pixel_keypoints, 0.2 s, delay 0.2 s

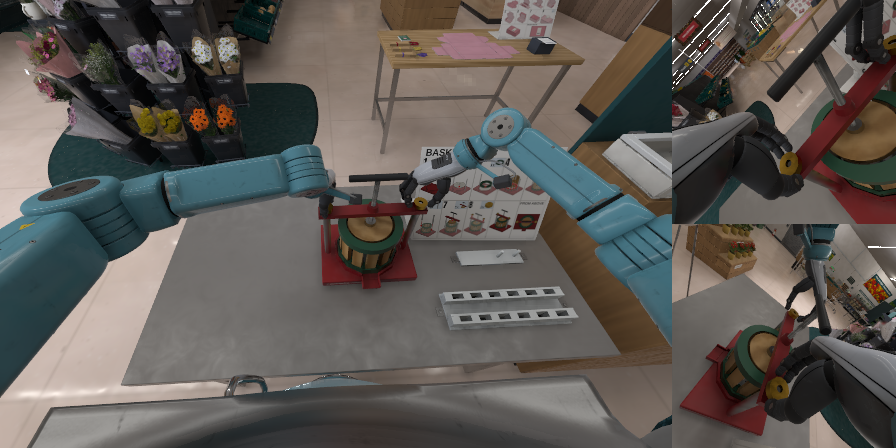R 210 -55 610, 1 61 79, -99 -12 11, 36, tips 15 22 124, 24 72 125, 6 72 125. L -24 -44 601, 0 61 80, -10 79 -60, 35, tips 16 -22 124, 24 -72 125, 6 -72 125. Base. Head -3 53. Camera 696, 0 -60 -80

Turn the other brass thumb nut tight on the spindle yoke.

R598408498589459518576472481t500500501i500496500m501496500 L487414501495481511484464492t500496500i500505500m500504500 B500500500
